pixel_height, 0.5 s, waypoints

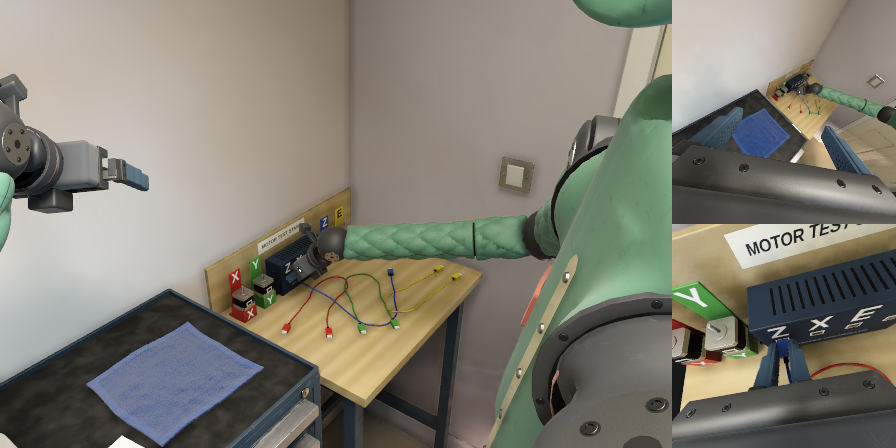R -126 826 1262, -55 72 41, 60 0 80, 14. L -310 278 637, 8 56 82, 99 -11 -2, 110. Base. Camera 887, -1 47 88, 100 1 0

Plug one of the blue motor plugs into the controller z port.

R293275061498500499486 L093185609500500500500 B500500501
